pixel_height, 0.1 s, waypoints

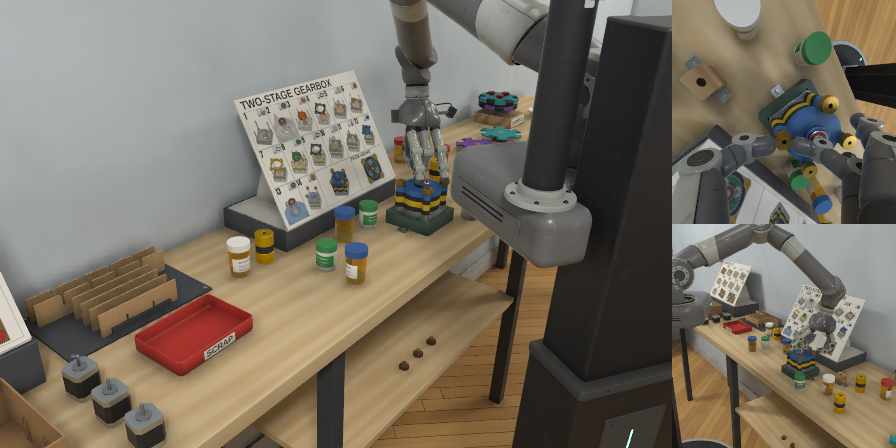R 211 535 1408, 6 97 -22, 21 -23 -95, 17, tips 0 -21 158, 30 95 176, 0 19 161, -30 95 176. Base. Camera 647, 1 44 90, 100 -1 0

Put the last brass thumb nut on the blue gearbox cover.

R418170112500495499499t500499500i500500500m500501500r500500500 B500500500
